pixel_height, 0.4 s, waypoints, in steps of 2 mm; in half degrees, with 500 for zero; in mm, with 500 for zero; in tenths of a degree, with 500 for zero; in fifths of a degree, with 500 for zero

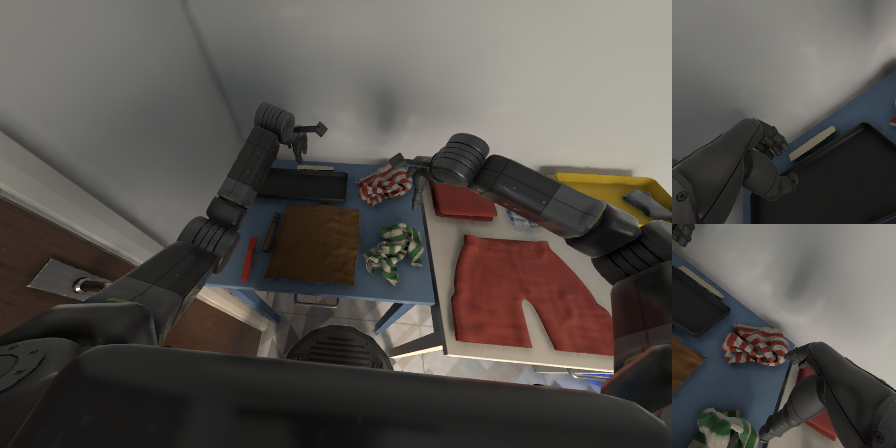R 209 465 413, 0 100 0, 9 0 100, 96, tips 15 -12 123, 21 106 124, 4 106 125, -13 107 122, -28 104 102. L -114 490 583, 1 100 5, -9 5 -99, 34, tips 15 -23 124, 21 -71 125, 4 -72 125, -12 -73 122, -28 -75 109. Base. Head 5 55. Camera 1377, 0 84 54, 100 0 0

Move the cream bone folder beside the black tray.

R412189456500500500500 L313158416504500500502t500502500i500499500m500501499r500500500l500500500 B500500500
